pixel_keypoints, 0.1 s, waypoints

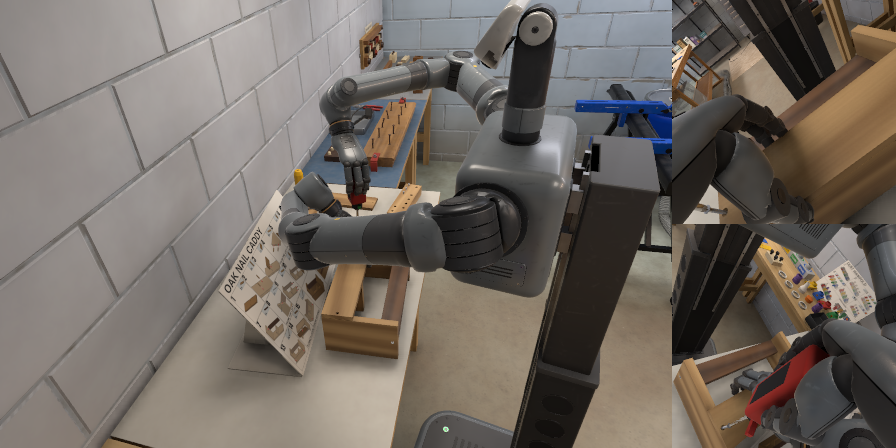R 57 -101 1169, 7 84 53, 28 49 -82, 35, tips 18 20 124, 26 71 125, 6 71 125, -14 64 121. L 49 94 1209, 8 86 50, -94 -9 32, 69, tips 17 -5 124, 28 -91 125, 6 -89 124, -16 -88 121. Base. Camera 892, -8 -82 -57

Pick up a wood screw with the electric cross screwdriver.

R518377500518435496523446505t507551475i497468488m500479491r499500500 L514493501503548499530553503t502462494i500523499m501511499r496504500 B500500500
